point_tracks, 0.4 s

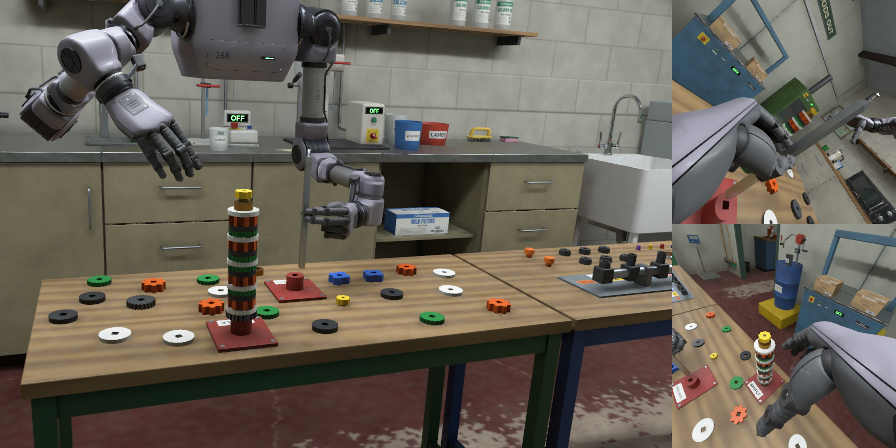R -292 -113 1103, 21 79 58, 76 24 -61, 96, tips 15 -12 123, 26 105 124, 5 106 125, -16 106 122, -40 102 103. L -60 -23 1376, -93 0 -38, -37 -22 90, 7, tips 15 -35 124, 21 -57 125, 5 -57 125, -12 -43 55, -28 -39 51. Base. Camera 493, 6 -97 -24
0: (144.9, 98.3, 1.034)
1: (151.9, 153.7, 1.138)
2: (190.9, 165.7, 1.068)
3: (0.015, -0.012, 0.123)
4: (0.026, 0.105, 0.124)
5: (0.005, 0.106, 0.125)
6: (-0.016, 0.106, 0.122)
7: (-0.040, 0.102, 0.103)
10: (357.1, 212.7, 1.422)
11: (305.7, 211.4, 1.388)
12: (309.7, 213.8, 1.364)
13: (0.015, -0.035, 0.124)
14: (0.021, -0.057, 0.125)
15: (0.005, -0.057, 0.125)
16: (-0.012, -0.043, 0.055)
17: (-0.028, -0.039, 0.051)
base: (0.000, 0.000, 0.000)

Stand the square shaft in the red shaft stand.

0: (145.0, 98.2, 1.034)
1: (152.1, 153.7, 1.138)
2: (191.1, 165.6, 1.068)
10: (349.8, 215.8, 1.426)
11: (298.8, 215.0, 1.389)
12: (301.7, 216.9, 1.371)
13: (0.018, -0.055, 0.116)
14: (0.020, -0.047, 0.120)
15: (0.005, -0.047, 0.120)
17: (-0.027, -0.039, 0.051)
